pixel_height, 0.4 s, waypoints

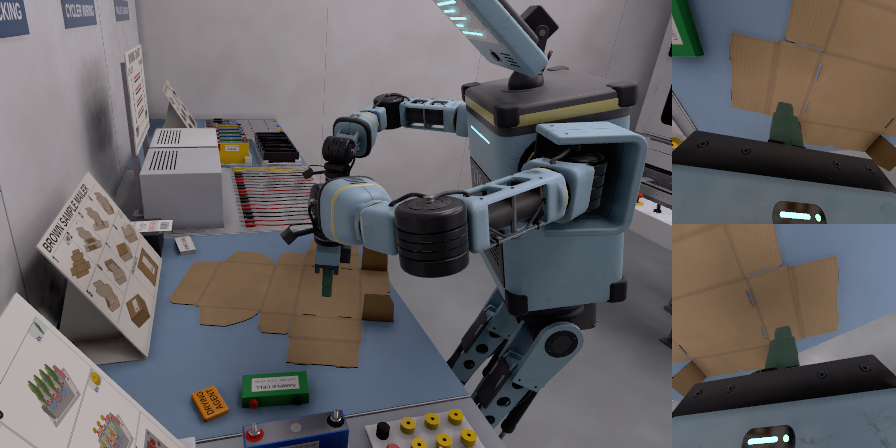R 24 531 1224, 0 100 -4, 5 4 100, 0. L 10 532 861, 0 100 3, 6 -3 100, 0. Base. Camera 647, 2 40 92, 100 -5 0

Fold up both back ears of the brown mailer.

R306225083508500500500 L287308081492500500500
